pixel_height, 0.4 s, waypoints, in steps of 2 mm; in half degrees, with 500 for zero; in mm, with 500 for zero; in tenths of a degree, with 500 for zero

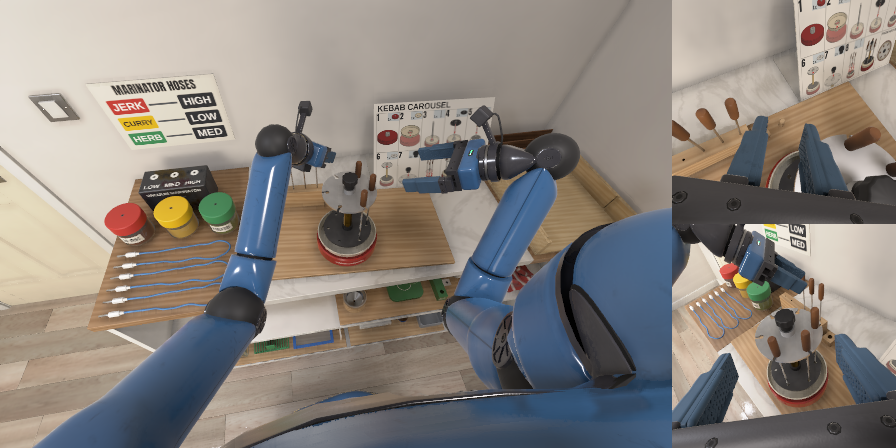R 171 431 455, -78 49 39, 45 0 89, 94. L -30 518 601, 38 66 65, 86 0 -50, 32. Base. Camera 1709, 0 81 59, 100 0 0

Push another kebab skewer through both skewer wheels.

R417168639 L283153569500475501500 B500500500
